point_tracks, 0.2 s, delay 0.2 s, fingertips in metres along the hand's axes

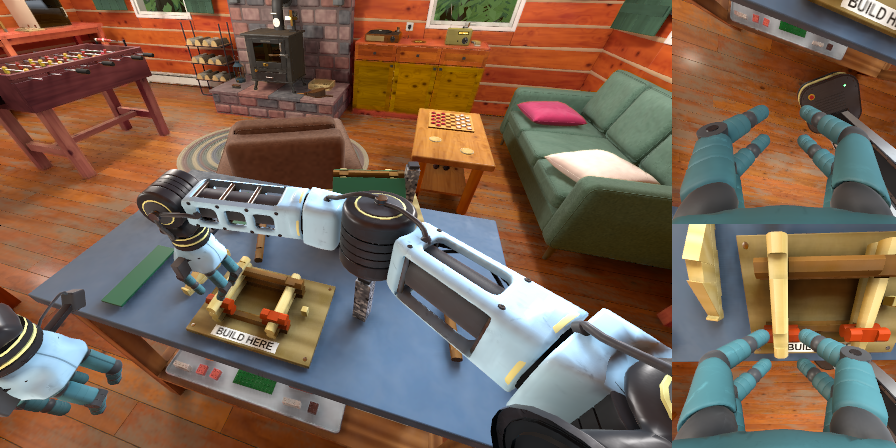R -247 125 551, -1 74 67, 96 20 -20, 29, tips 19 -23 130, 19 23 131, -19 23 131, -19 -23 131. L -352 238 380, 0 74 67, 100 -1 1, 31, tips 18 24 131, 19 -23 131, -19 -24 131, -19 24 131. Base. Head -23 42. Camera 571, 0 -74 -67
0: (194.7, 243.7, 0.470)
1: (204.3, 281.0, 0.556)
2: (225.2, 286.9, 0.546)
3 thumb: (0.019, -0.023, 0.130)
4 index: (0.019, 0.023, 0.131)
5 middle: (-0.019, 0.023, 0.131)
6 ring: (-0.019, -0.023, 0.131)
10: (19.4, 356.8, 0.299)
11: (104.6, 390.8, 0.380)
12: (67.9, 391.5, 0.380)
13 thumb: (0.018, 0.024, 0.131)
14 index: (0.019, -0.023, 0.131)
15 middle: (-0.019, -0.024, 0.131)
16 ring: (-0.019, 0.024, 0.131)
base: (0.000, 0.000, 0.000)
head: (-0.401, 0.732)

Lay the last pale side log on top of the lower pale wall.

0: (248.5, 220.1, 0.486)
1: (249.8, 260.0, 0.572)
2: (271.0, 265.3, 0.562)
5 middle: (-0.019, 0.024, 0.131)
6 ring: (-0.019, -0.024, 0.131)
10: (20.5, 356.1, 0.300)
11: (105.3, 390.3, 0.381)
12: (68.5, 391.0, 0.380)
14 index: (0.019, -0.024, 0.131)
16 ring: (-0.019, 0.025, 0.131)
